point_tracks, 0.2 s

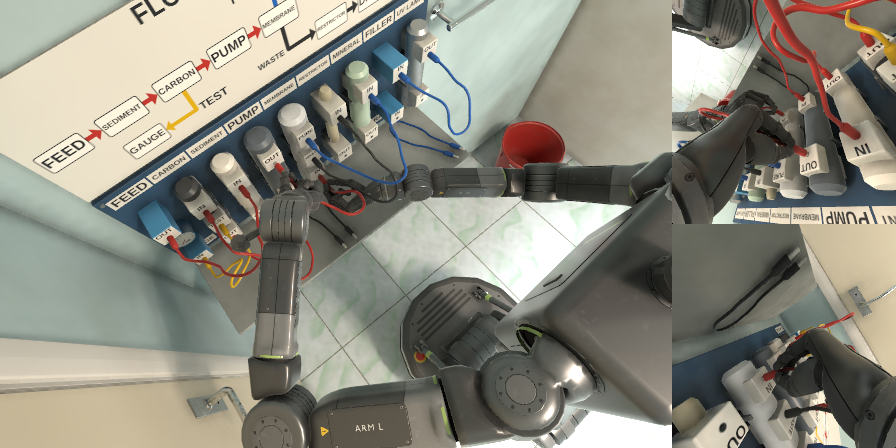R -17 -98 940, -86 -47 19, -44 88 15, 0, tips 14 37 123, 24 51 126, 7 51 125, -10 40 63, -21 39 58. L -103 -97 774, -29 -75 59, -45 -44 -78, 0, tips 15 -40 126, 24 -50 126, 7 -53 127, -10 -40 66, -22 -39 60. Base. Camera 972, -11 -36 -92
0: (369.5, 206.4, 0.917)
1: (330.3, 181.8, 0.939)
2: (326.9, 188.7, 0.942)
3: (0.014, 0.037, 0.123)
4: (0.024, 0.051, 0.126)
5: (0.007, 0.051, 0.125)
6: (-0.010, 0.040, 0.063)
7: (-0.021, 0.039, 0.058)
10: (299.7, 219.4, 0.703)
11: (283.9, 174.9, 0.766)
12: (289.1, 179.9, 0.782)
13: (0.015, -0.040, 0.126)
14: (0.024, -0.050, 0.126)
15: (0.007, -0.053, 0.127)
16: (-0.010, -0.040, 0.066)
17: (-0.022, -0.039, 0.060)
base: (0.000, 0.000, 0.000)

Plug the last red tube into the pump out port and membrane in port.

0: (368.6, 205.1, 0.919)
1: (329.6, 180.4, 0.941)
2: (326.2, 187.4, 0.944)
3: (0.015, 0.043, 0.122)
4: (0.022, 0.046, 0.124)
5: (0.006, 0.047, 0.123)
6: (-0.010, 0.040, 0.064)
7: (-0.021, 0.040, 0.058)
10: (299.2, 218.8, 0.703)
11: (283.5, 174.4, 0.767)
12: (288.7, 179.5, 0.782)
13: (0.016, -0.056, 0.122)
14: (0.023, -0.047, 0.124)
15: (0.006, -0.048, 0.123)
16: (-0.010, -0.040, 0.064)
17: (-0.021, -0.039, 0.058)
